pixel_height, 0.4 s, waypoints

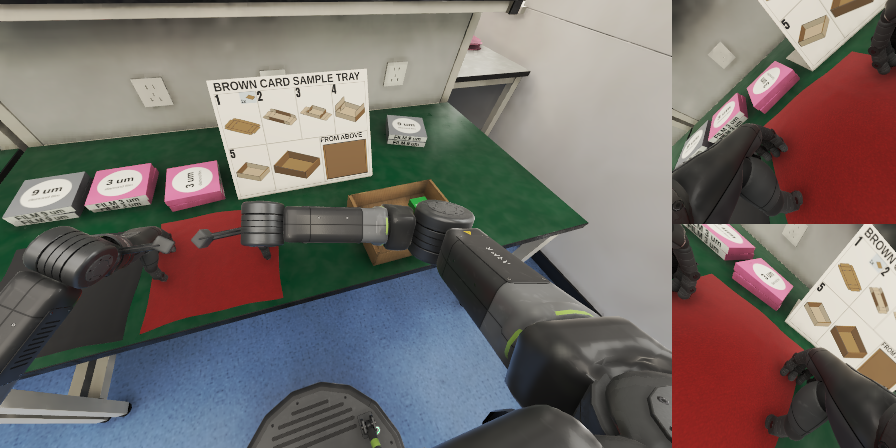R -151 518 348, 0 100 1, -32 -1 95, 59, tips 15 10 124, 21 84 125, 4 84 125, -12 84 122, -27 87 109. L -365 518 288, 0 100 0, 23 0 -97, 59, tips 15 -9 124, 21 -84 125, 4 -84 125, -13 -84 121, -28 -87 109. Base. Head -17 43. Camera 536, 4 78 62, 100 -5 0

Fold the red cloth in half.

R264243015500500500501t500500500i500500499m500500500r500500500l500499500 L166262014500500500501t500499500i500500500m500500500r500500500l500501500 E500500
